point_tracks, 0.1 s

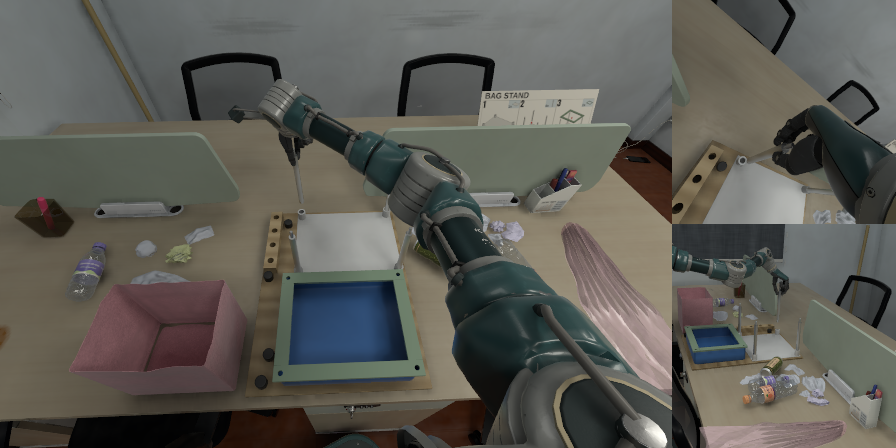R -113 -179 767, 2 65 76, 2 -76 65, 9, tips 16 32 125, 24 54 125, 7 58 126, -10 41 61, -21 40 56. Base. Head -24 49. Camera 1469, 0 -65 -76
0: (286.3, 114.1, 0.676)
1: (292.2, 159.5, 0.758)
2: (293.4, 153.0, 0.776)
3: (0.016, 0.032, 0.125)
4: (0.024, 0.054, 0.125)
5: (0.007, 0.058, 0.126)
6: (-0.010, 0.041, 0.061)
7: (-0.021, 0.040, 0.056)
base: (0.000, 0.000, 0.000)
head: (-0.419, 0.854)

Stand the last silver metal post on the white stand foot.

0: (287.9, 119.5, 0.688)
1: (293.8, 162.7, 0.772)
2: (294.7, 158.2, 0.785)
3: (0.015, 0.037, 0.124)
4: (0.024, 0.053, 0.124)
5: (0.006, 0.054, 0.125)
